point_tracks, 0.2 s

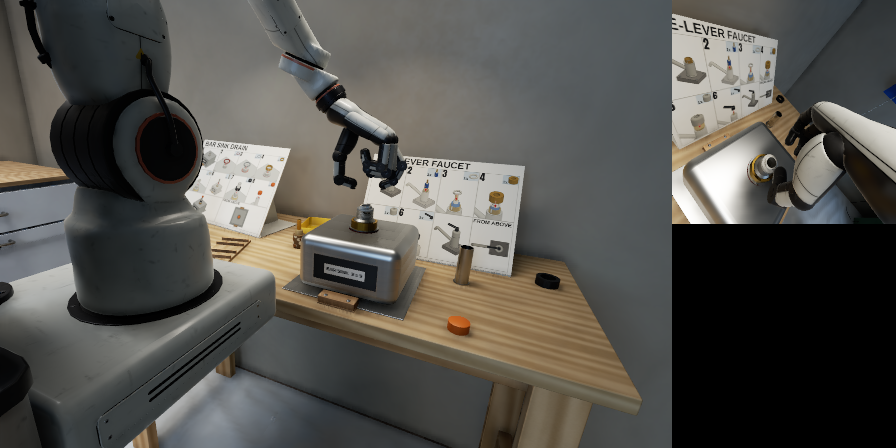R 70 -74 749, -1 96 29, 100 2 -4, 28, tips 23 32 155, 24 100 157, 9 62 105, -14 58 92, -31 57 83. Base. Camera 1181, 5 -95 -29
0: (369.0, 133.0, 0.714)
1: (356.1, 189.1, 0.750)
2: (377.7, 189.5, 0.748)
3: (0.023, 0.032, 0.155)
4: (0.024, 0.100, 0.157)
5: (0.009, 0.062, 0.105)
6: (-0.014, 0.058, 0.092)
7: (-0.031, 0.057, 0.083)
base: (0.000, 0.000, 0.000)

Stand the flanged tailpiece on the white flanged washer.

0: (369.1, 133.0, 0.714)
1: (354.0, 189.0, 0.750)
2: (379.9, 189.6, 0.748)
3: (0.023, 0.023, 0.166)
4: (0.023, 0.113, 0.169)
5: (0.008, 0.063, 0.122)
6: (-0.014, 0.056, 0.103)
7: (-0.030, 0.054, 0.088)
